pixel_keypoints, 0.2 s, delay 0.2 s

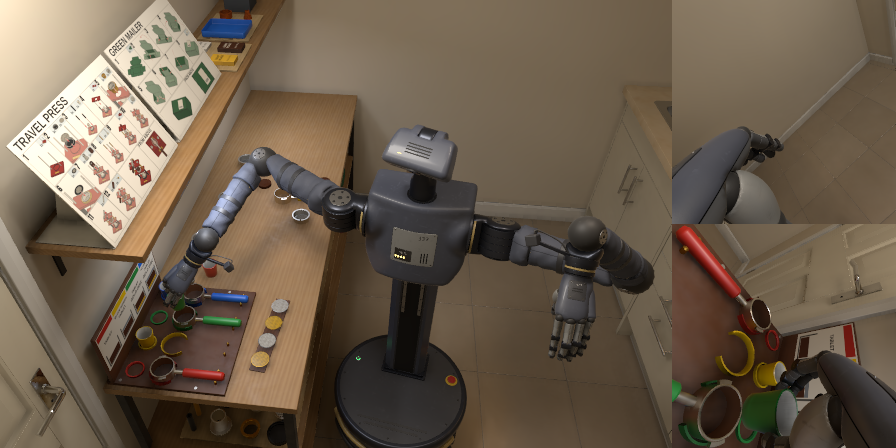R -498 228 1720, -43 55 71, -36 61 -70, 43, tips 16 17 124, 24 75 125, 7 75 125, -10 42 56, -22 41 51. L 469 229 1178, 1 75 66, 28 -64 72, 96, tips 15 12 123, 21 -106 124, 4 -106 125, -13 -107 122, -28 -104 102. Base. Camera 1440, -1 -75 -66

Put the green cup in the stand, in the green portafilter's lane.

R347581503342600499333616506t501513498i499494499m500494498r500500500l501499500 L732603500 B500500500
